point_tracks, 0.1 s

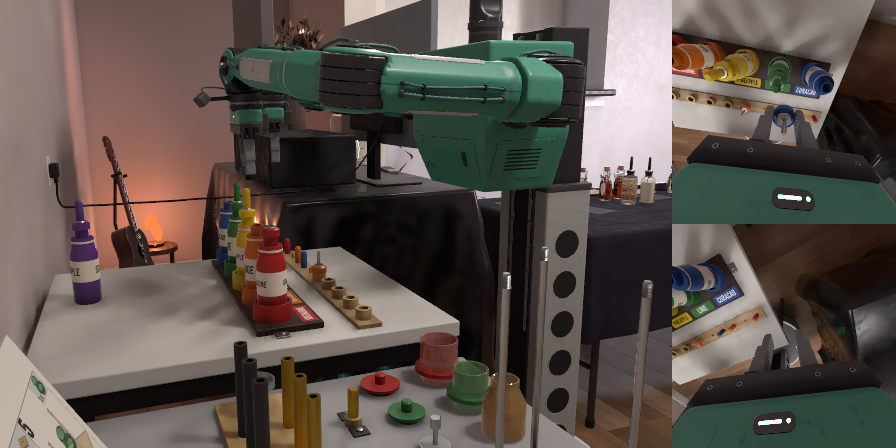R -152 -169 1520, 2 98 19, -10 -19 98, 33. L -184 -118 1271, 3 98 19, -34 -17 92, 30. Base. Camera 368, -1 -98 -20
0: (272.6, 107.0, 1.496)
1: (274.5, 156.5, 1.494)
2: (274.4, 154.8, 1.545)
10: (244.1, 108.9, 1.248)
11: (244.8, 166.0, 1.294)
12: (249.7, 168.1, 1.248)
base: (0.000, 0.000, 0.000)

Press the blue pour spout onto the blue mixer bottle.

0: (272.4, 107.1, 1.496)
1: (274.4, 156.6, 1.494)
2: (274.3, 154.8, 1.546)
10: (230.9, 114.3, 1.287)
11: (232.8, 170.0, 1.320)
12: (234.4, 171.0, 1.302)
